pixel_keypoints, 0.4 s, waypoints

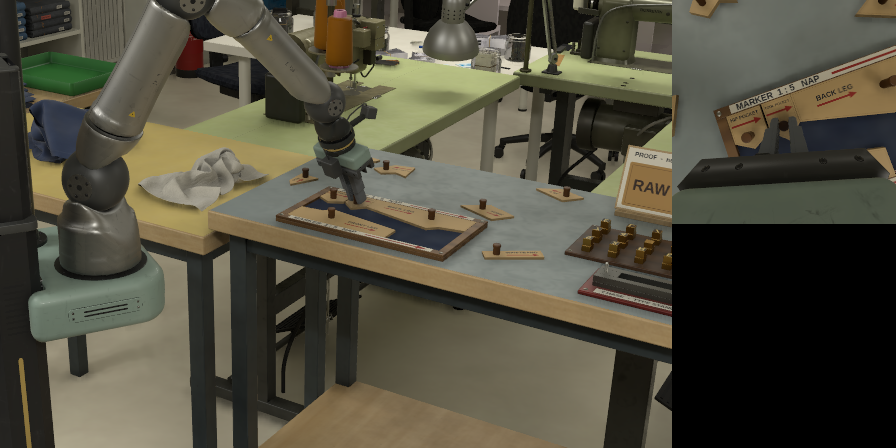R 40 -57 2136, 27 75 60, 70 28 -66, 13. Base. Camera 768, 2 -93 -37

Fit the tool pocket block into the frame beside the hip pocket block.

R503383500512451502528460499
